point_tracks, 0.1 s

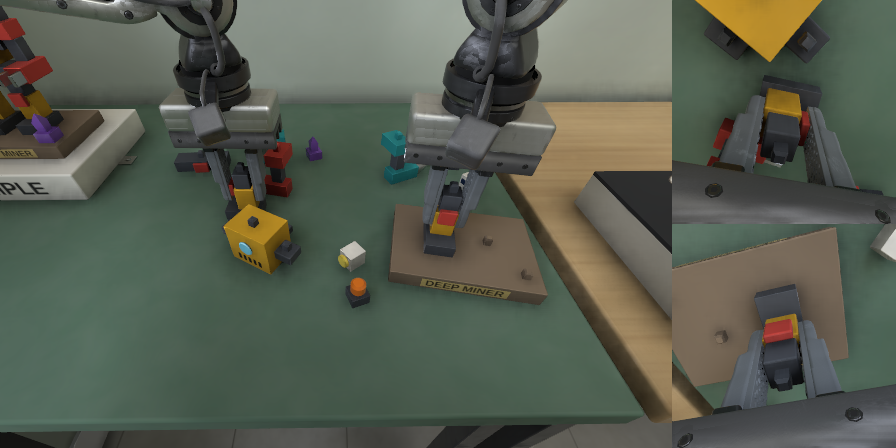R 121 -13 352, 0 71 71, -98 -13 13, 23. L -119 -45 410, 0 71 71, -100 -2 2, 30. Base. Head 8 45. Camera 297, 0 -71 -70
0: (478.8, 106.9, 0.267)
1: (464.1, 214.2, 0.349)
2: (424.3, 209.2, 0.355)
10: (218.9, 96.0, 0.325)
11: (223.9, 187.7, 0.411)
12: (262.3, 188.4, 0.410)
base: (0.000, 0.000, 0.000)
head: (0.141, 0.781)

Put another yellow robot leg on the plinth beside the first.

0: (478.8, 107.1, 0.267)
1: (471.1, 215.2, 0.348)
2: (417.5, 208.4, 0.356)
10: (218.9, 96.1, 0.325)
11: (228.9, 187.8, 0.411)
12: (257.3, 188.3, 0.410)
